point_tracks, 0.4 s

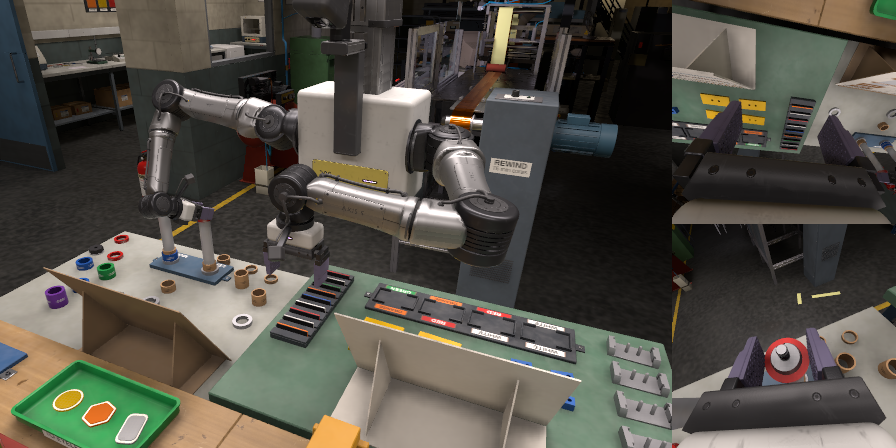R -427 -42 1485, 58 7 82, 77 29 -57, 52. L -77 92 895, -2 90 44, -91 -20 37, 94. Base. Camera 865, 2 -90 -44
0: (170.4, 206.5, 1.387)
1: (195.9, 207.0, 1.505)
2: (209.4, 213.2, 1.464)
10: (294.0, 214.3, 0.842)
11: (270.3, 263.4, 0.916)
12: (321.7, 277.2, 0.874)
base: (0.000, 0.000, 0.000)

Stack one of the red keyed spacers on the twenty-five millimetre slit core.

0: (173.0, 219.4, 1.408)
1: (198.6, 220.6, 1.524)
2: (210.1, 226.1, 1.489)
